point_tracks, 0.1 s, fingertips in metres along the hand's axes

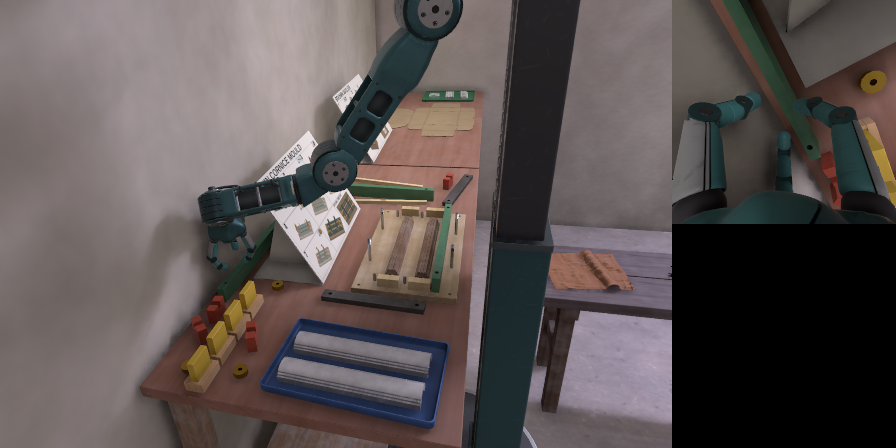R -254 82 1217, 8 71 70, 25 67 -70, 49, tips 0 -39 153, 19 11 153, -33 19 153. Base. Camera 701, -8 -88 -47
0: (224.1, 221.9, 1.133)
1: (234.0, 245.8, 1.242)
2: (236.9, 265.2, 1.193)
3 thumb: (0.000, -0.039, 0.153)
4 index: (0.019, 0.011, 0.153)
5 middle: (-0.033, 0.019, 0.153)
base: (0.000, 0.000, 0.000)

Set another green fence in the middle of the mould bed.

0: (227.8, 221.8, 1.150)
1: (237.2, 245.3, 1.258)
2: (240.2, 264.5, 1.210)
3 thumb: (0.000, -0.038, 0.153)
